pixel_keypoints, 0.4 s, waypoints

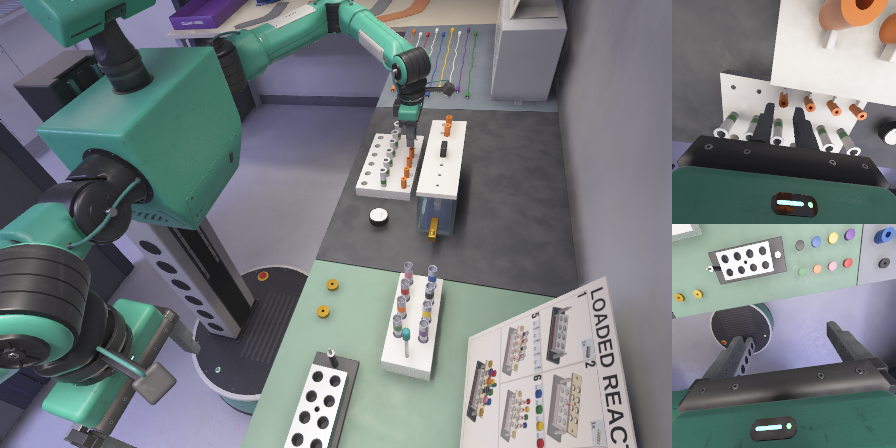R -201 198 443, 15 66 74, -28 74 -61, 110. L 209 -235 1056, 15 66 74, -29 74 -60, 26. Base. Camera 748, -15 -66 -74

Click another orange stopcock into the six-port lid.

R265689500355675500293844500 L574331525573393523575378523 B500500500
